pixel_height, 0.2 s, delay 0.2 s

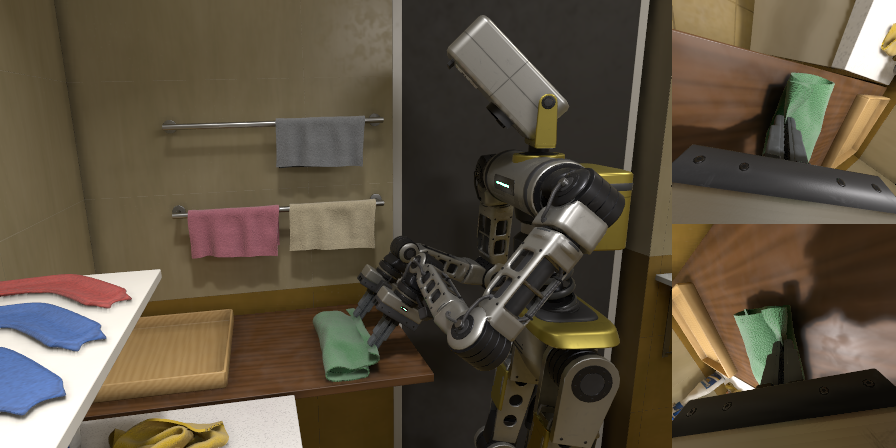R 46 519 1181, -59 80 -10, 79 60 14, 3. L 74 518 1015, -59 80 -10, -79 -59 -14, 3. Base. Camera 571, -1 23 97, 100 3 0

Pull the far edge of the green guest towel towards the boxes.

R368312049500500502497 L385341050499500503497 B500500500
